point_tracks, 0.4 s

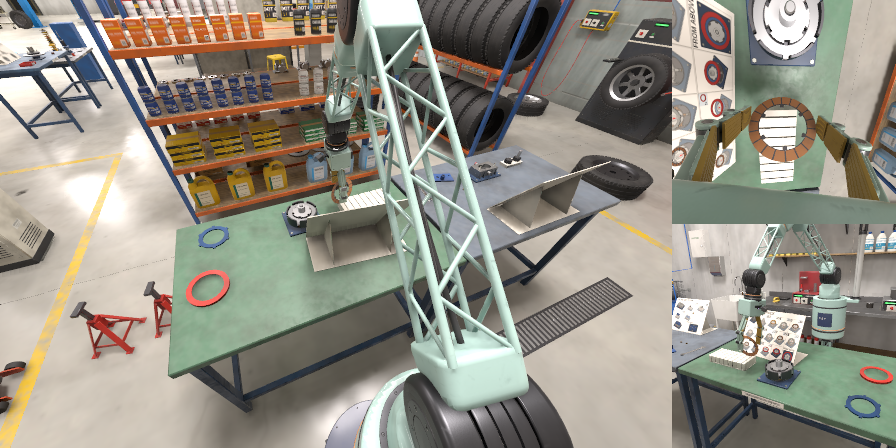R 13 -160 1161, 4 61 79, -26 -76 60, 125. Base. Camera 1712, 0 -71 -71
0: (336.9, 167.9, 1.066)
1: (342.2, 199.3, 1.118)
2: (333.8, 178.0, 1.204)
base: (0.000, 0.000, 0.000)

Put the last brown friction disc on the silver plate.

0: (330.4, 169.0, 1.063)
1: (327.5, 201.2, 1.101)
2: (321.2, 181.2, 1.190)
